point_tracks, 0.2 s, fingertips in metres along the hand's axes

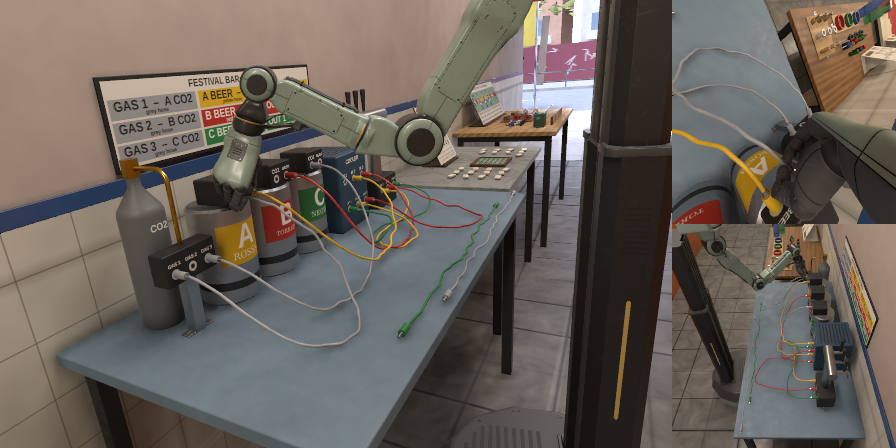R -208 -54 1052, -13 57 81, -33 75 -57, 0, tips 24 44 127, 25 66 130, 8 52 80, -14 49 72. Base. Camera 1309, -9 -95 -31
0: (241.2, 163.8, 0.954)
1: (244.7, 196.2, 1.057)
2: (240.7, 202.5, 1.046)
3 thumb: (0.024, 0.044, 0.127)
4 index: (0.025, 0.066, 0.130)
5 middle: (0.008, 0.052, 0.080)
6 ring: (-0.014, 0.049, 0.072)
base: (0.000, 0.000, 0.000)

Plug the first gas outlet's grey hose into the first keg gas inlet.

0: (240.9, 163.2, 0.954)
1: (245.5, 194.5, 1.059)
2: (239.8, 203.5, 1.043)
3 thumb: (0.022, 0.036, 0.128)
4 index: (0.023, 0.077, 0.131)
5 middle: (0.008, 0.052, 0.089)
6 ring: (-0.014, 0.049, 0.079)
base: (0.000, 0.000, -0.001)
